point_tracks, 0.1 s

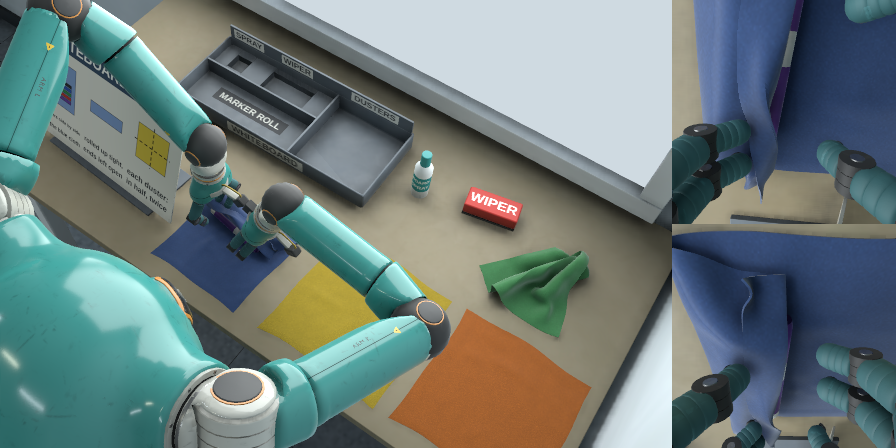R -165 23 1411, -34 24 91, -60 70 -40, 41, tips 0 -30 146, 12 28 147, -12 28 147. L -239 -28 1439, -9 44 89, -60 69 -40, 40, tips 0 29 146, 12 -28 146, -12 -28 147. Base. Camera 1264, 3 -53 -85
0: (264.7, 220.3, 1.302)
1: (259.0, 224.2, 1.423)
2: (238.7, 246.4, 1.399)
3: (0.000, -0.030, 0.146)
4: (0.012, 0.028, 0.147)
5: (-0.012, 0.028, 0.147)
10: (208.8, 178.2, 1.331)
11: (202.6, 219.1, 1.427)
12: (223.1, 198.1, 1.451)
13: (0.000, 0.029, 0.146)
14: (0.012, -0.028, 0.146)
15: (-0.012, -0.028, 0.147)
base: (0.000, 0.000, 0.000)

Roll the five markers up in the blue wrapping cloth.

0: (260.7, 224.7, 1.300)
1: (257.0, 226.9, 1.422)
2: (236.9, 249.5, 1.400)
3: (0.000, -0.029, 0.145)
10: (204.4, 184.0, 1.330)
11: (200.4, 223.1, 1.428)
12: (220.8, 201.4, 1.450)
